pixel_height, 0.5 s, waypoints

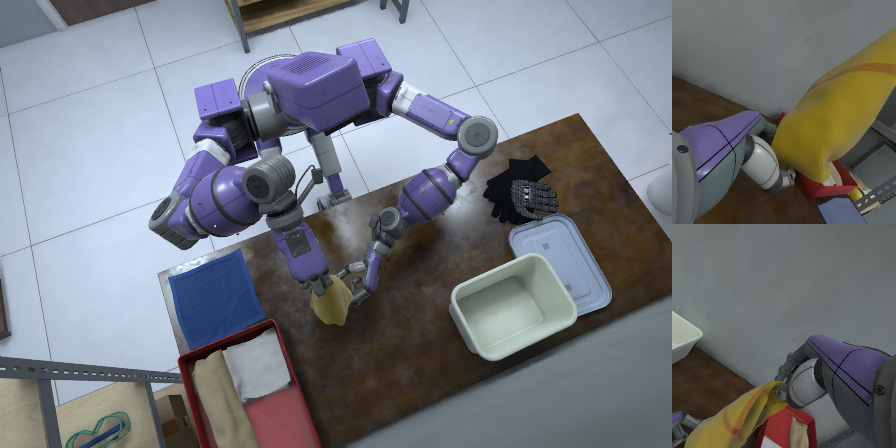R -36 808 192, 10 97 -24, 41 -26 -88, 0, tips 16 43 122, 24 58 125, 6 56 124, -10 43 56. L -1 1087 232, -90 31 -31, -33 0 94, 22, tips 16 -32 122, 23 -69 125, 6 -69 124, -10 -40 60. Base. Camera 1200, 0 94 35, 100 0 0

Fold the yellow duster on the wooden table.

R317279392500500500501t501508497i499495498m500497499r499499500 L336289113500500500485t500492499i500508499m500508499r500498496 B500500500
